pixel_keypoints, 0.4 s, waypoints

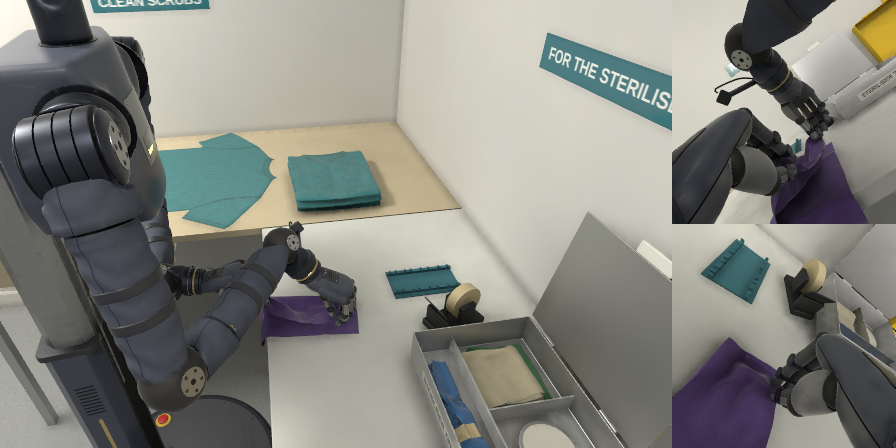R 4 194 980, 2 83 56, 100 -2 -2, 0, tips 15 38 125, 22 52 126, 4 50 127, -13 47 121, -28 49 109. L -161 167 986, 76 53 37, -65 64 41, 0, tips 15 -38 124, 22 -50 126, 4 -49 125, -12 -47 122, -28 -49 109. Base. Camera 1611, -1 -83 -56

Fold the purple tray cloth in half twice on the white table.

R502547510496611509508610510t501513496i499493497m500494498r500500500 L379569502422613502428605502t501492498i499508497m500502499r500499500l500500500 B500500500
